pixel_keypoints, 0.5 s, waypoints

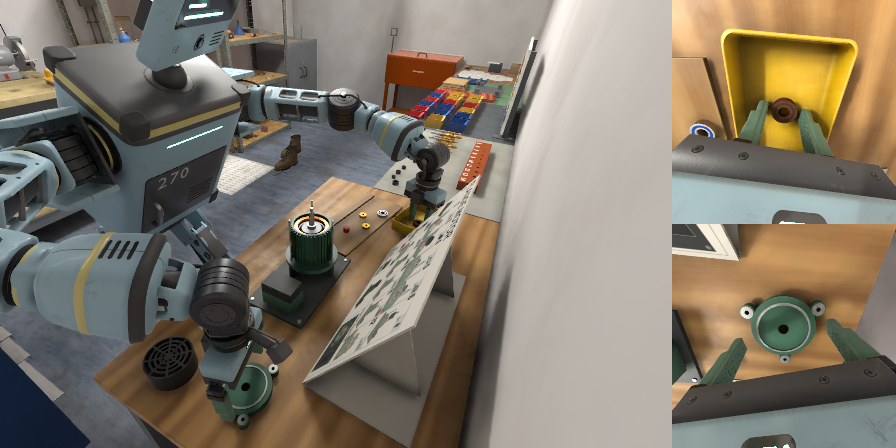R -157 260 546, -3 81 58, -19 57 -80, 107. L 253 -10 989, -4 82 58, 64 46 -61, 42. Base. Camera 579, 4 -81 -58

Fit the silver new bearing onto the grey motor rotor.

R396663500426681497384783504 L584409470 B500500500
